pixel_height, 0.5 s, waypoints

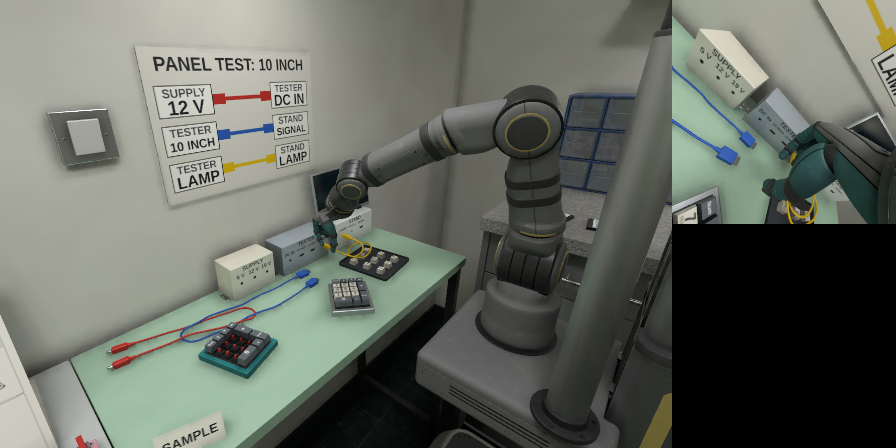R -29 380 768, 8 99 7, -62 0 79, 19, tips 13 17 104, 13 62 105, 5 37 62. Base. Camera 481, -1 39 92, 100 2 0

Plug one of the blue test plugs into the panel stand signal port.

R312257078508467491501t500500500i500500500m500499499 B500500500
